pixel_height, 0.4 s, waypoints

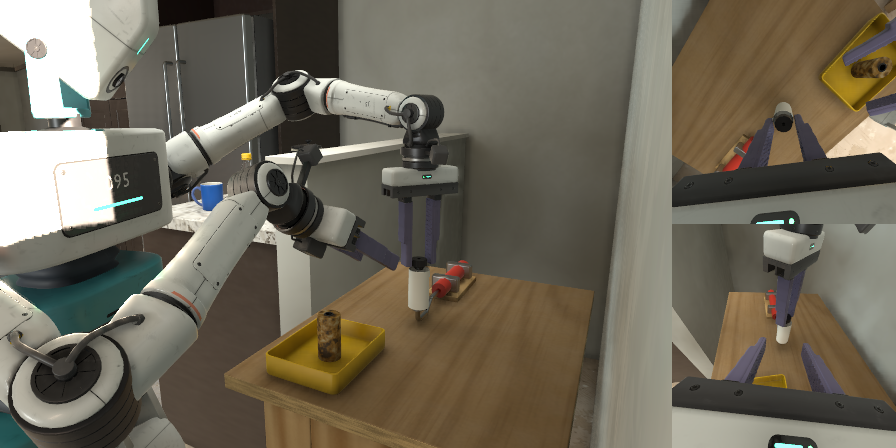R 58 228 750, 61 53 59, 70 0 -72, 63. L 147 259 839, 0 100 0, -95 0 -33, 38. Base. Camera 391, 0 22 97, 100 2 0

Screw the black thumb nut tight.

R373256162 L417257132500523501462 B500500500
